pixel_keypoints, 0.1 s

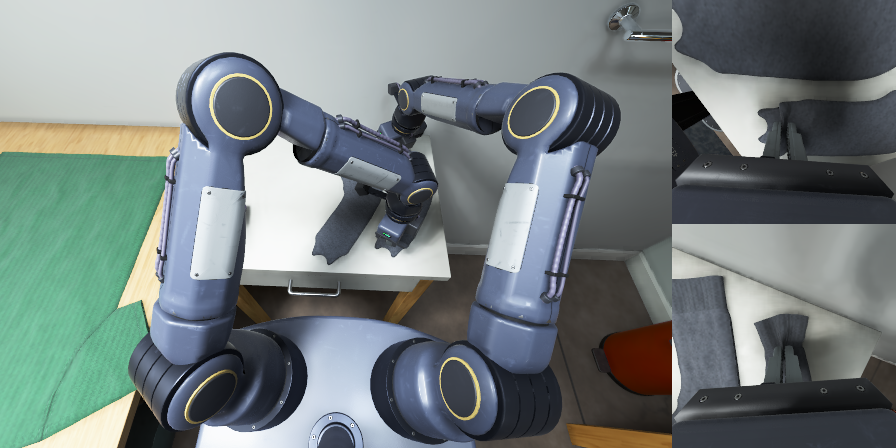R 151 -204 840, -10 27 96, 91 -36 19, 4. L 130 33 707, 0 49 87, 54 -73 41, 8. Base. Head 3 60. Camera 1444, 0 -50 -87

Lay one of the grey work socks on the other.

R567352503548393501558388503 L563480504556516501552526505 B500500500
